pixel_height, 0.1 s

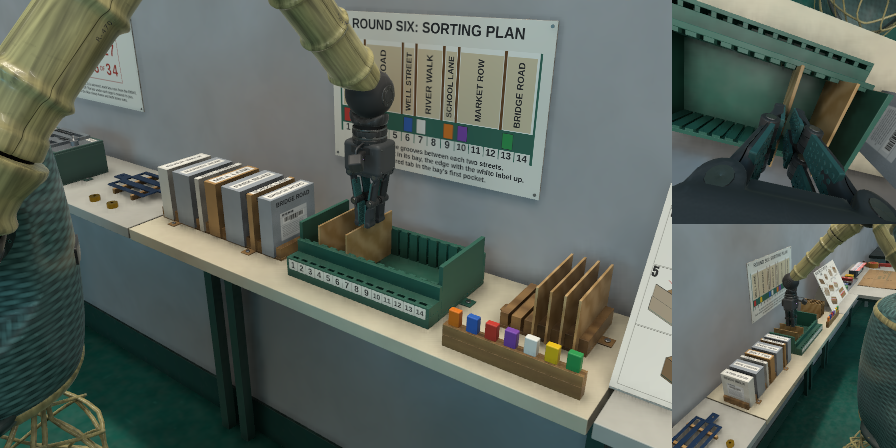R 52 467 1104, 0 100 0, -77 -1 64, 10. Base. Camera 585, -1 40 92, 100 3 0

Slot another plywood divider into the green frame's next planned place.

R372208132500500500500 B500500500
